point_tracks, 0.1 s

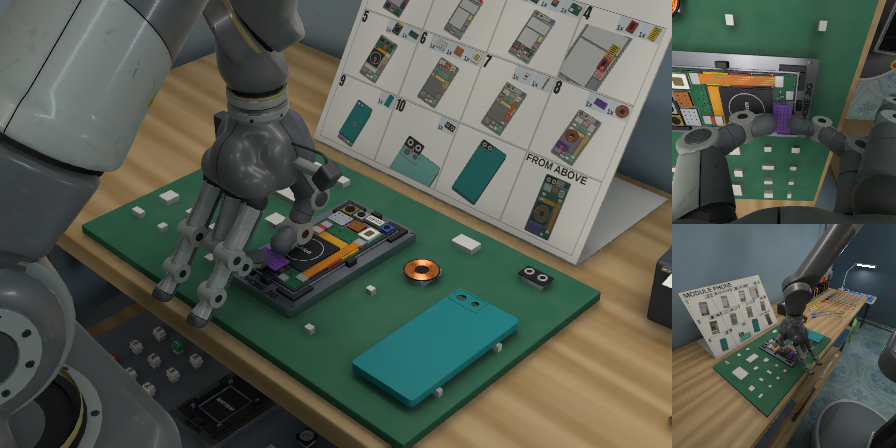R -72 37 1128, 2 83 55, -71 40 -58, 12, tips 0 -20 158, 30 118 163, 0 15 160, -30 115 165. Base. Camera 692, -2 -83 -55
0: (260.5, 160.0, 1.061)
1: (278.1, 251.2, 1.137)
2: (256.0, 263.7, 1.118)
3: (0.000, -0.020, 0.158)
4: (0.030, 0.118, 0.163)
5: (0.000, 0.015, 0.160)
6: (-0.030, 0.115, 0.165)
base: (0.000, 0.000, 0.000)

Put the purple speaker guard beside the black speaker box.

0: (260.6, 162.3, 1.062)
1: (277.4, 253.7, 1.137)
2: (256.8, 265.4, 1.119)
3: (0.000, -0.019, 0.158)
4: (0.030, 0.121, 0.160)
5: (0.000, 0.014, 0.160)
6: (-0.030, 0.120, 0.160)
